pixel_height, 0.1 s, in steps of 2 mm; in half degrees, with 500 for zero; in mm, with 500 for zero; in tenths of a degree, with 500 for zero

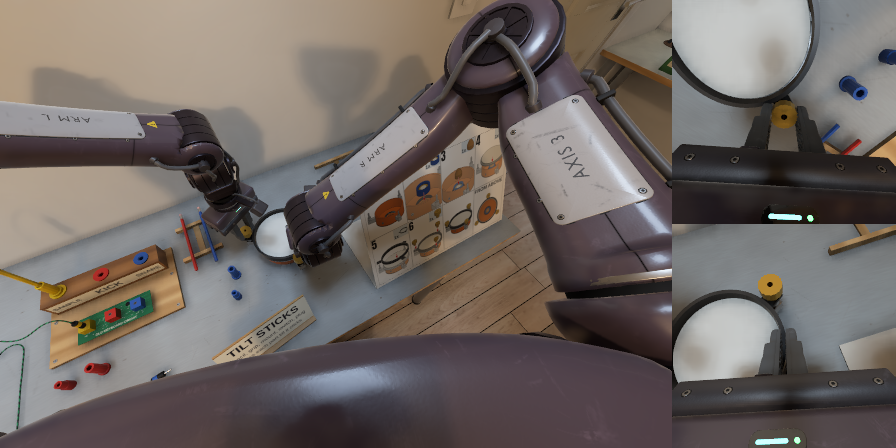R -65 559 351, -18 73 66, 96 0 26, 4. L -223 554 330, 0 100 0, -50 0 -86, 25. Base. Camera 1425, 0 85 53, 100 0 0

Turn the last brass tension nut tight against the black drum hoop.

R308223433500499500496 L244229436501518500511 B500500500
